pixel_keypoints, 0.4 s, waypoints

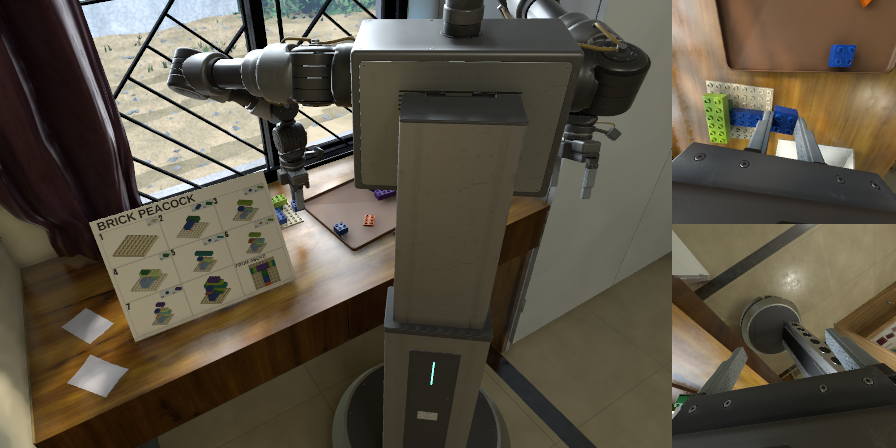R 573 -90 1197, -1 95 32, 22 31 -93, 110. L -110 -65 1409, 5 78 62, 40 56 -73, 30. Base. Camera 924, -5 -78 -63

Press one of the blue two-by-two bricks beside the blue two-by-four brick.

R738371500714435500748454500 L438416525444470533441465516 B500500500
